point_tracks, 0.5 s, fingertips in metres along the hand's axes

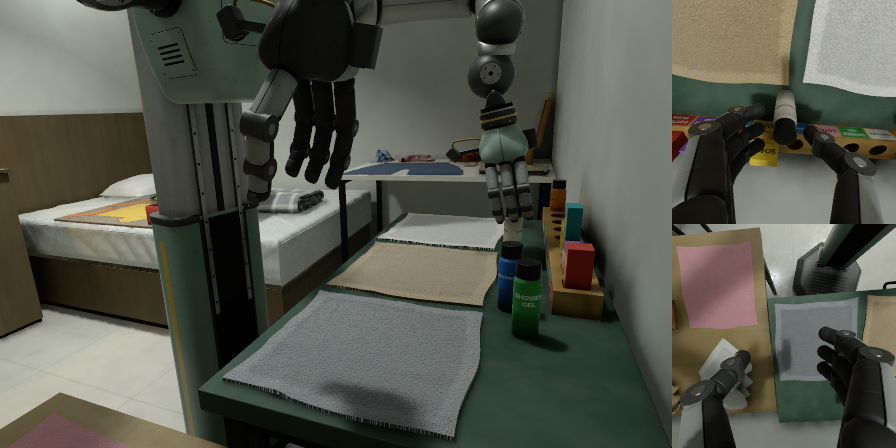R -42 -46 387, -18 92 35, 40 -25 88, 78, tips 0 -49 145, 23 47 147, 0 47 147, -23 47 147. L 316 -28 758, 23 96 16, 40 -25 88, 45, tips 0 32 145, 23 -31 146, 0 -30 147, -23 -30 146. Base. Camera 1121, -5 -97 -25
0: (311.1, 30.3, 0.345)
1: (259.0, 181.3, 0.344)
2: (313.4, 165.4, 0.430)
3 thumb: (0.000, -0.049, 0.145)
4 index: (0.023, 0.047, 0.147)
5 middle: (0.000, 0.047, 0.147)
6 ring: (-0.023, 0.047, 0.147)
10: (501.3, 140.6, 0.738)
11: (513.2, 203.5, 0.786)
12: (512.2, 211.4, 0.729)
13 thumb: (0.000, 0.032, 0.145)
14 index: (0.023, -0.031, 0.146)
15 middle: (0.000, -0.030, 0.147)
16 ring: (-0.023, -0.030, 0.146)
base: (0.000, 0.000, 0.000)

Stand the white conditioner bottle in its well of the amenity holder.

0: (311.4, 30.2, 0.346)
1: (258.9, 181.1, 0.343)
2: (313.8, 165.2, 0.431)
3 thumb: (0.000, -0.050, 0.145)
10: (502.2, 140.8, 0.741)
11: (514.0, 203.9, 0.786)
12: (513.1, 210.8, 0.735)
13 thumb: (0.000, 0.027, 0.145)
14 index: (0.023, -0.026, 0.146)
15 middle: (0.000, -0.025, 0.147)
16 ring: (-0.023, -0.026, 0.146)
